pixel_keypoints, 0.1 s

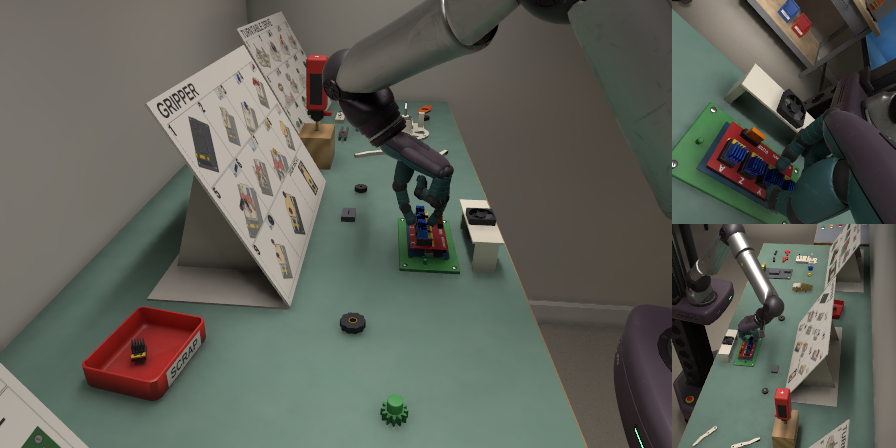R 132 -10 787, 0 95 31, 99 5 -13, 8, tips 15 30 124, 16 62 125, 7 45 63, -10 43 56, -22 42 51. Base. Camera 1259, 1 -89 -46

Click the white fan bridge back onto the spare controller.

R589371498574487499596488498t500493501i499508500m500499506r500498505l500498504 B500500500
